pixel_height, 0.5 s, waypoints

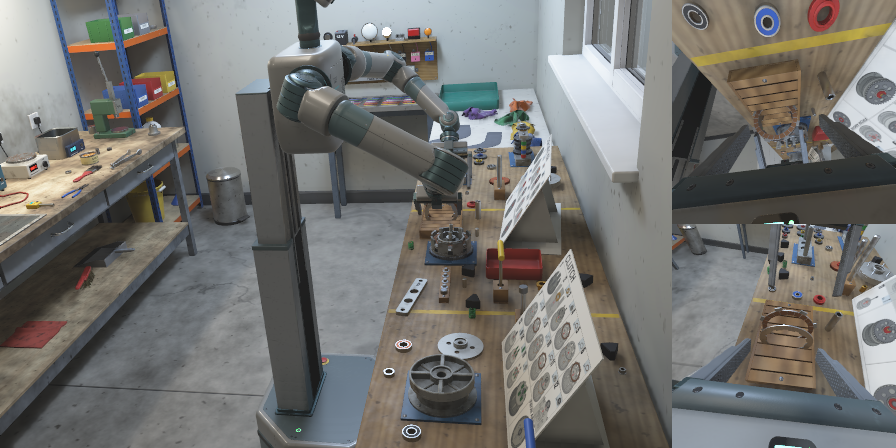R 270 867 2032, 13 71 70, 98 1 -20, 121. L 323 830 2162, -14 70 -70, 98 0 -20, 128. Base. Camera 953, -4 40 92, 100 10 0

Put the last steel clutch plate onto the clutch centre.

R440214060502500510500 L448185122501500500500 B500500500
